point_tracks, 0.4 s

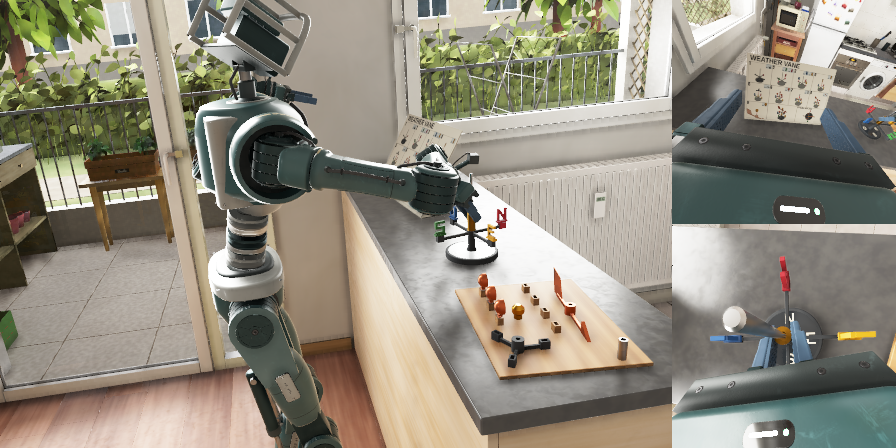R 348 -21 1473, 58 62 52, 48 25 -84, 20. L -83 -413 1902, 97 14 22, 16 32 -93, 110. Base. Camera 612, -9 -94 -33
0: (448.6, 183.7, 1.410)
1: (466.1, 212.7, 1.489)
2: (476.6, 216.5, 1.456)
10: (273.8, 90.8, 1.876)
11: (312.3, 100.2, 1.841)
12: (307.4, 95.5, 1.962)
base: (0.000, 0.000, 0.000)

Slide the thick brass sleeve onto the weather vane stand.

0: (449.3, 185.1, 1.412)
1: (464.7, 213.5, 1.497)
2: (479.2, 218.7, 1.451)
10: (274.2, 90.8, 1.876)
11: (312.7, 100.2, 1.841)
12: (307.8, 95.5, 1.963)
